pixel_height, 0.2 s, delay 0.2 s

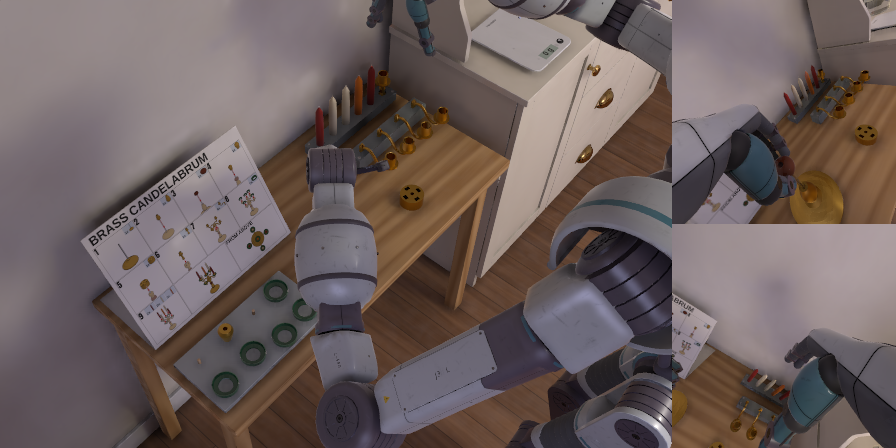R 125 1016 1264, 0 100 0, -75 0 67, 119, tips 21 -14 152, 30 130 154, 6 130 155. L -10 1276 1062, 10 99 5, 32 1 -95, 31, tips 21 -33 153, 30 -84 154, 6 -84 154. Base. Camera 1485, 0 79 61, 100 1 0

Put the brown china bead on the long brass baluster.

R400032469 L334196196500500500485t501489498i500507498m500502499 B500500500
